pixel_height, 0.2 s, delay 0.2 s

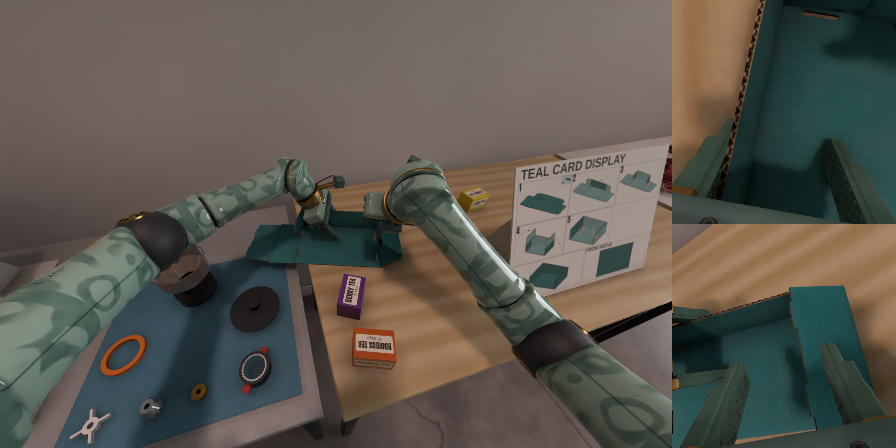R 103 351 398, -8 78 63, 99 14 -5, 55. L 0 453 471, 49 87 7, -8 12 -99, 63. Base. Head 9 43. Camera 475, 0 68 73, 100 0 0

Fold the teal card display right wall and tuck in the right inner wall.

R401215111505503528496 L335228015501500500499 B500500500 E500500
